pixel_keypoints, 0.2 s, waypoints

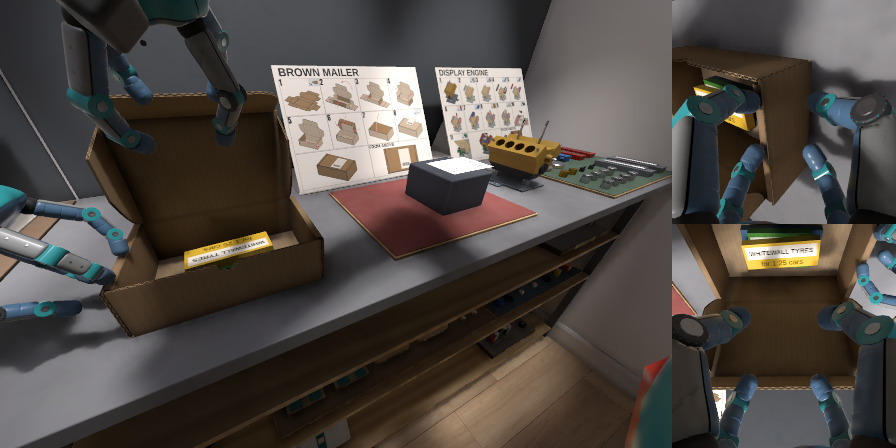R -132 -96 210, -20 50 84, -89 -45 5, 68, tips 0 -41 123, 41 0 123, 0 41 123, -41 0 123. L -255 54 257, 56 56 61, -26 82 -51, 51, tips 0 32 123, 32 0 123, 0 -32 123, -32 0 123. Base. Head -35 31. Camera 248, 0 -85 -52

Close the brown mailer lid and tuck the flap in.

R237057535380288507290227516t500500500i500500500m500501500r500500500 L112490526236635525285548516t500500500i490500499m500502500r500500500 B500500500 E501500
